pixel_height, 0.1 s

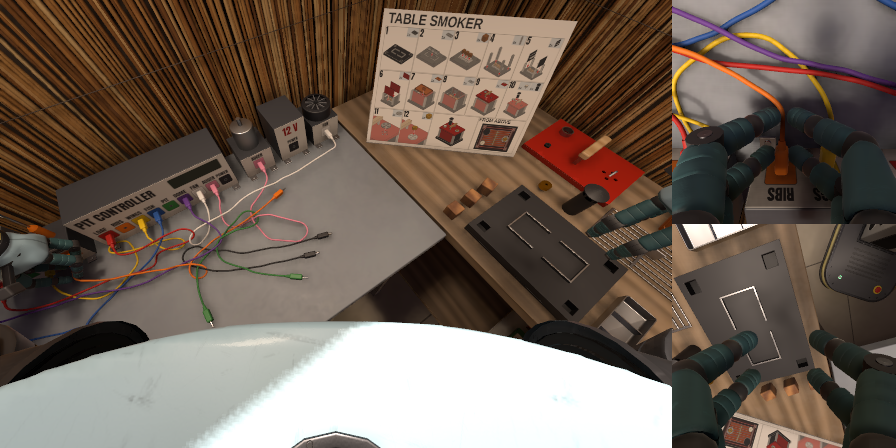R 421 329 146, 0 100 0, -95 0 -30, 40, tips 18 -28 131, 19 28 131, -19 28 131, -19 -29 131. L -558 502 147, -2 100 2, -83 0 -56, 4, tips 18 10 129, 19 -10 129, -19 -15 130, -19 11 130. Base. Head 0 63. Camera 543, 0 89 45, 100 0 0

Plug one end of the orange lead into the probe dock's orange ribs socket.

R623236214500500500501i500500500m500500500r500499500 L059266065500500500543t500522501i500477502m500482501r500522501 B500500500
